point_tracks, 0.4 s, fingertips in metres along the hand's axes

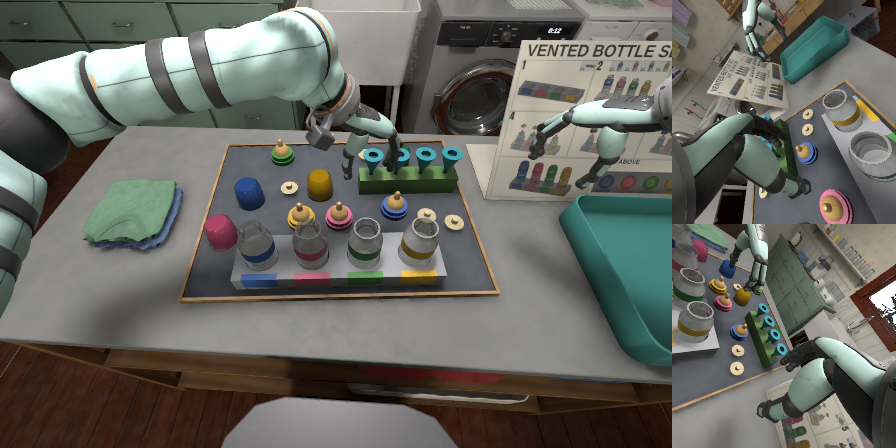R 308 -80 397, 1 59 81, -52 -69 51, 56, tips 13 5 104, 17 74 105, 3 74 106. L 53 -88 457, 0 60 80, -94 26 -20, 57, tips 12 -4 105, 18 -74 106, 3 -74 105. Base. Head 3 45. Camera 492, -1 -59 -81
0: (629.5, 77.8, 0.300)
1: (585.3, 181.6, 0.378)
2: (534.5, 149.2, 0.417)
3 thumb: (0.013, 0.005, 0.104)
4 index: (0.017, 0.074, 0.105)
5 middle: (0.003, 0.074, 0.106)
10: (377.8, 95.0, 0.361)
11: (345.7, 173.0, 0.449)
12: (390.4, 162.2, 0.464)
13 thumb: (0.012, -0.004, 0.105)
14 index: (0.018, -0.074, 0.106)
15 middle: (0.003, -0.074, 0.105)
base: (0.000, 0.000, 0.000)
head: (0.060, 0.785)

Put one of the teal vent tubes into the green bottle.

0: (630.0, 78.0, 0.300)
1: (585.5, 181.7, 0.378)
2: (534.7, 149.2, 0.417)
4 index: (0.018, 0.073, 0.106)
5 middle: (0.003, 0.073, 0.106)
10: (422.0, 74.1, 0.399)
11: (389.1, 153.4, 0.483)
12: (421.6, 136.1, 0.509)
